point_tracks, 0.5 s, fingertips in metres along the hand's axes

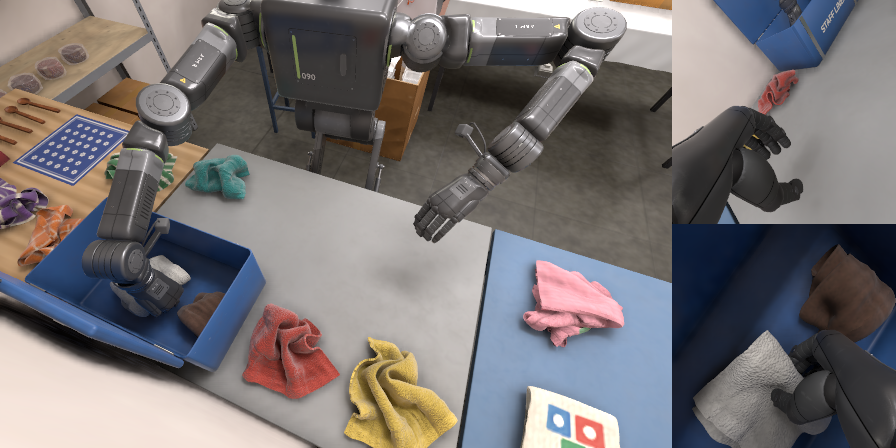R -418 154 743, -59 20 79, 70 62 37, 9, tips 15 37 123, 21 61 125, 4 61 125, -13 57 122, -27 59 109. L 211 0 704, -15 61 78, 84 -33 42, 40, tips 15 -20 124, 21 -74 125, 4 -74 125, -13 -75 122, -28 -77 109. Base. Camera 1514, 0 -54 -84
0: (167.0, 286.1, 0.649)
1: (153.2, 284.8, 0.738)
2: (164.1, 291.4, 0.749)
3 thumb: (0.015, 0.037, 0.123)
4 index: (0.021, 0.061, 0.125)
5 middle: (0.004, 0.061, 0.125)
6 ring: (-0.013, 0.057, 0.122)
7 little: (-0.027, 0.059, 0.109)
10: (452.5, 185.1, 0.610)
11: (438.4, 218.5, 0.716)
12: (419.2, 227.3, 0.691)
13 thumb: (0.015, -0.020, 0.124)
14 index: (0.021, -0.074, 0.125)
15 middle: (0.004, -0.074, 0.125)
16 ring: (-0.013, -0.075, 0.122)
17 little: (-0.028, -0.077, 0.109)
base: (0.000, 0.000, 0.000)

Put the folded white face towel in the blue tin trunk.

0: (163.4, 283.4, 0.645)
1: (152.2, 283.4, 0.736)
2: (159.9, 288.0, 0.744)
3 thumb: (0.018, 0.061, 0.113)
4 index: (0.020, 0.045, 0.119)
5 middle: (0.004, 0.053, 0.122)
6 ring: (-0.013, 0.056, 0.121)
7 little: (-0.027, 0.057, 0.109)
10: (452.3, 185.3, 0.610)
11: (438.2, 218.7, 0.716)
12: (419.1, 227.4, 0.691)
13 thumb: (0.015, -0.019, 0.124)
14 index: (0.021, -0.075, 0.125)
